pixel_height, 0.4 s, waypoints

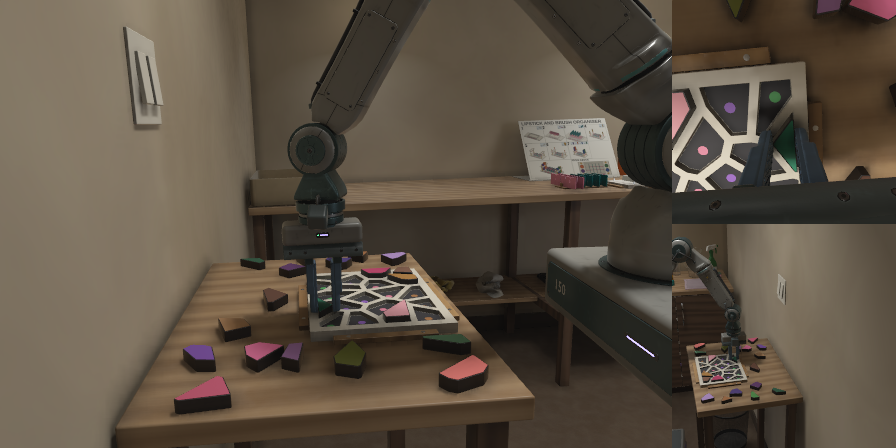R -25 258 701, 1 100 0, -100 1 -8, 21. Base. Camera 288, -1 20 98, 100 3 0

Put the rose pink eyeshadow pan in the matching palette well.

R324300031500500500515 B500500500
